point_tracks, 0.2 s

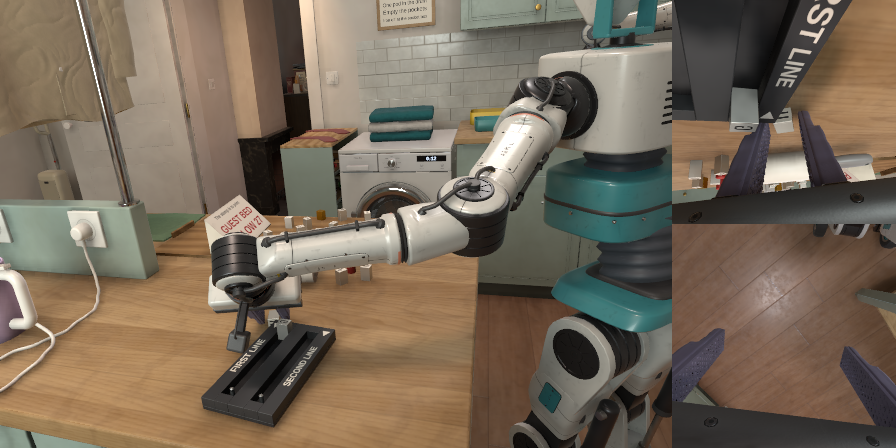R 718 -273 1352, 8 94 34, -89 22 -41, 128. L -109 158 813, 5 42 90, -100 8 2, 32. Base. Camera 433, -8 -94 -34
0: (588.2, 85.3, 1.311)
1: (600.9, 124.9, 1.382)
2: (566.5, 132.1, 1.322)
10: (258.5, 294.1, 0.704)
11: (257.2, 315.1, 0.813)
12: (287.0, 312.8, 0.812)
base: (0.000, 0.000, 0.000)

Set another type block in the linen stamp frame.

10: (258.5, 294.0, 0.704)
11: (266.3, 314.4, 0.813)
12: (277.8, 313.4, 0.813)
